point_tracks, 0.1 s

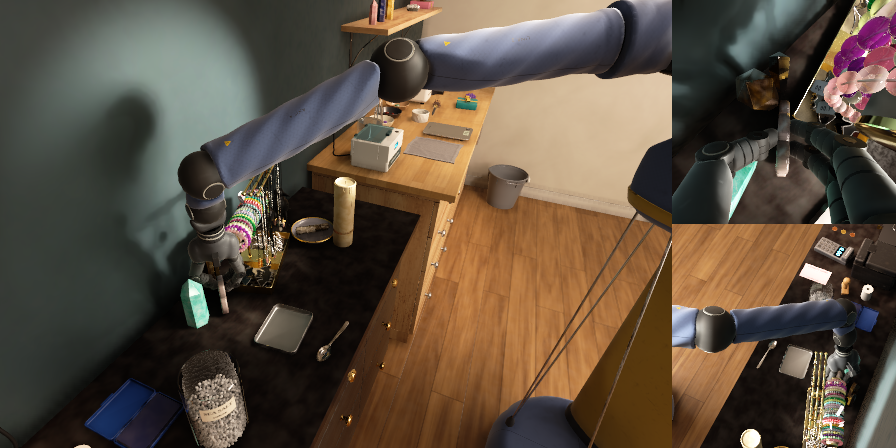R -291 146 982, -10 70 71, 94 -16 29, 9, tips 0 -17 176, 15 14 178, -15 15 178. Camera 1540, 3 -83 -56
0: (213.8, 250.0, 0.897)
1: (213.8, 281.9, 0.978)
2: (225.6, 279.5, 0.986)
3: (0.000, -0.017, 0.176)
4: (0.015, 0.014, 0.178)
5: (-0.015, 0.015, 0.178)

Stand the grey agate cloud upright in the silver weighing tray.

0: (214.0, 249.6, 0.896)
1: (215.8, 281.3, 0.978)
2: (224.0, 279.6, 0.984)
3: (0.000, 0.005, 0.166)
4: (0.015, -0.002, 0.170)
5: (-0.015, -0.003, 0.170)
